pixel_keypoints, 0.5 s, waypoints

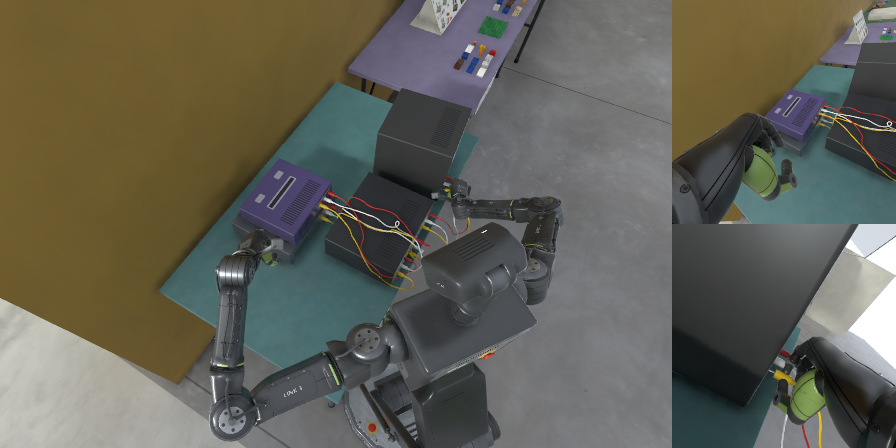R 465 -134 1660, -6 12 99, 36 -92 13, 0, tips 18 35 106, 19 56 107, 7 45 62, -10 43 56, -22 42 51. L -166 75 1086, 39 33 86, 38 79 -47, 11, tips 18 -29 106, 17 -65 108, 6 -43 74, -10 -40 66, -21 -39 60. Base. Camera 1391, 0 -51 -86

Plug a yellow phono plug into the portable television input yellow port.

R632446495619456496620454495t503516491i503484490m500500500r500500500l501499501 L412520501439548499435531503t500500500i500500500m500500500r500500499l500500500 B500500501
